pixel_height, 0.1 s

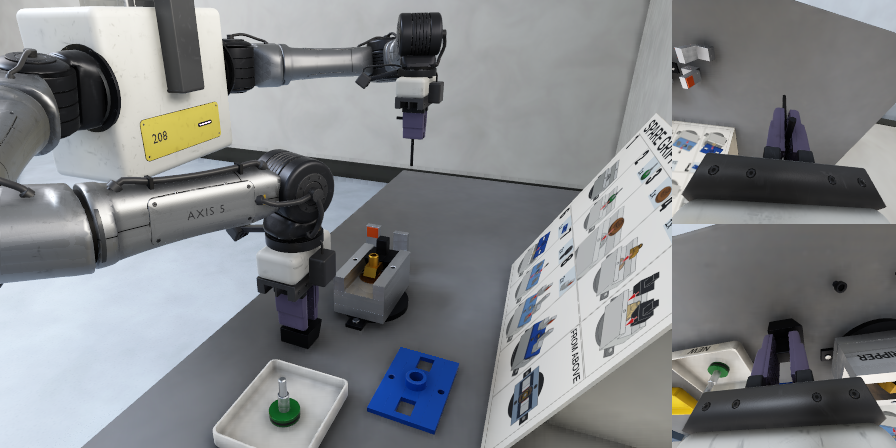R -54 348 513, -1 100 0, 44 0 90, 16. L 147 205 902, 0 100 0, 40 0 92, 5. Base. Camera 390, -1 40 92, 100 2 0

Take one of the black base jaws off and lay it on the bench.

R298313040500500500515 L413131186500500500495
